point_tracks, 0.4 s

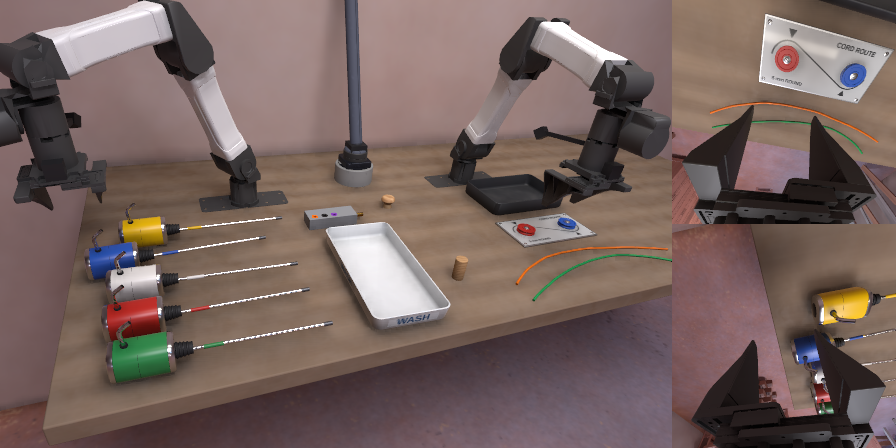R -459 -42 811, -4 84 55, 93 -18 34, 75. L 465 -52 955, -11 87 48, 93 -9 36, 75. Camera 520, 7 -86 -51
0: (54.6, 135.0, 0.745)
1: (43.9, 203.4, 0.795)
2: (104.1, 194.9, 0.826)
10: (579.7, 142.9, 0.897)
11: (575.7, 196.5, 0.972)
12: (541.4, 199.7, 0.938)

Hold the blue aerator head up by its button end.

0: (55.9, 134.2, 0.744)
1: (45.7, 202.0, 0.796)
2: (105.5, 194.7, 0.824)
10: (575.1, 140.4, 0.898)
11: (562.3, 195.7, 0.962)
12: (544.9, 196.9, 0.942)
